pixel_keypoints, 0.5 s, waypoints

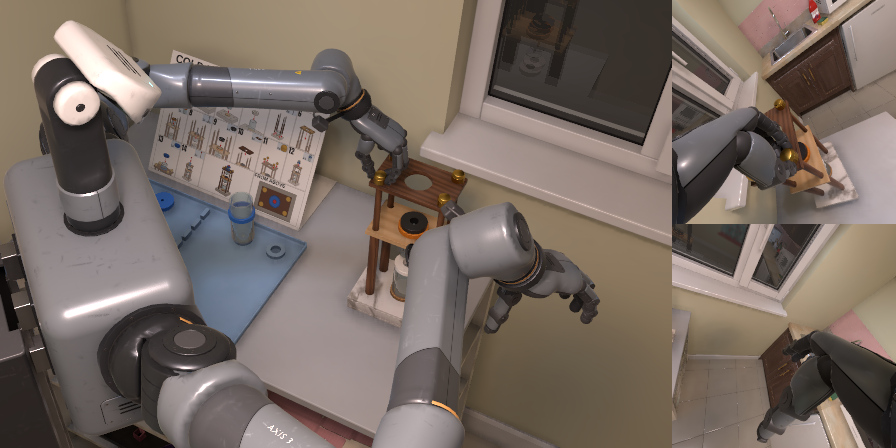R 254 112 1178, -3 69 72, 92 -27 30, 96, tips 17 -13 122, 29 106 123, 6 107 125, -18 107 121. L 83 -94 1699, -3 69 72, -97 -21 16, 13, tips 18 -31 123, 25 -64 125, 6 -58 124, -14 -43 56. Base. Camera 2315, 3 -69 -72

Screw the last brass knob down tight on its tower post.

R713535499 L548349499539420500547427498t504463482i498523491m500514493r500500500 B500500500
